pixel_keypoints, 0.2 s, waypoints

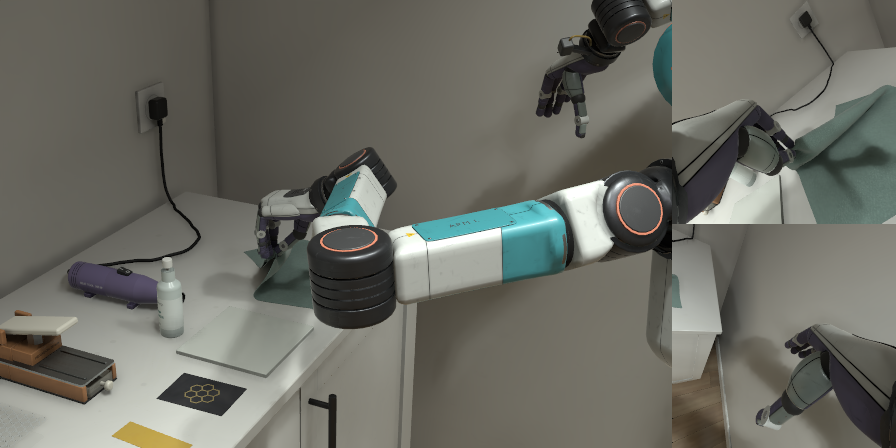R 377 -175 1548, -1 92 39, -34 -37 86, 93, tips 15 -10 122, 21 103 119, 4 105 123, -13 105 119, -28 101 98. L -100 36 1484, -31 81 50, 86 46 -23, 0, tips 15 -40 122, 22 -52 120, 4 -49 123, -12 -48 120, -28 -50 106. Camera 1565, 1 -92 -39

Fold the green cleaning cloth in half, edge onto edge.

R730237500741358500704330500 L468448497449544498438535498t502480491i499509497m501507496r500500500
